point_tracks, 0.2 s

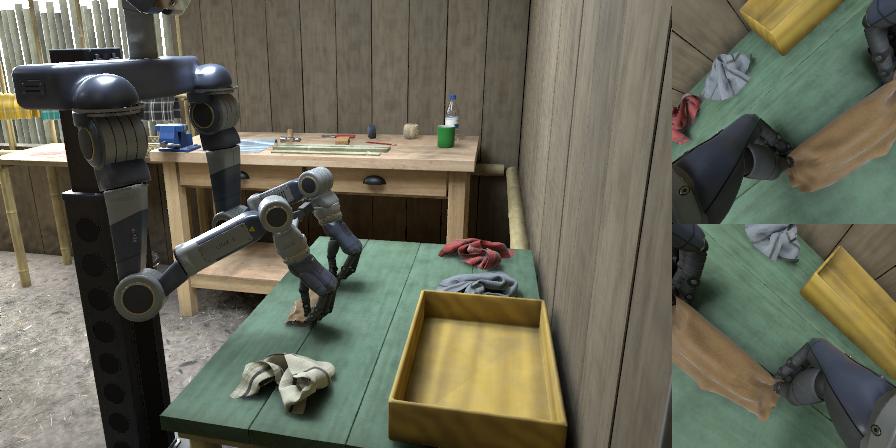R -51 188 1227, -21 90 39, 97 25 -7, 0, tips 15 39 125, 22 51 126, 4 51 125, -13 47 122, -28 49 109. L 3 129 1411, -22 92 32, -91 -32 28, 0, tips 15 -41 125, 23 -53 127, 2 -48 126, -13 -47 122, -27 -49 110. Base. Camera 580, -2 -95 -30
0: (322.3, 262.3, 1.180)
1: (306.6, 310.0, 1.228)
2: (315.6, 312.4, 1.227)
3: (0.015, 0.039, 0.125)
4: (0.022, 0.051, 0.126)
5: (0.004, 0.051, 0.125)
6: (-0.013, 0.047, 0.122)
7: (-0.028, 0.049, 0.109)
10: (347.6, 230.7, 1.373)
11: (332.5, 274.3, 1.414)
12: (340.0, 277.0, 1.408)
13: (0.015, -0.041, 0.125)
14: (0.023, -0.053, 0.127)
15: (0.002, -0.048, 0.126)
16: (-0.013, -0.047, 0.122)
17: (-0.027, -0.049, 0.110)
base: (0.000, 0.000, 0.000)

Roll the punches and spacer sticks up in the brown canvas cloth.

0: (323.4, 264.3, 1.181)
1: (307.7, 311.9, 1.229)
2: (316.7, 314.4, 1.228)
3: (0.018, 0.070, 0.110)
4: (0.019, 0.032, 0.116)
5: (0.005, 0.044, 0.121)
6: (-0.013, 0.046, 0.122)
10: (348.3, 232.6, 1.373)
11: (333.2, 276.1, 1.414)
12: (340.6, 278.9, 1.409)
13: (0.019, -0.071, 0.110)
14: (0.019, -0.032, 0.117)
15: (0.004, -0.039, 0.121)
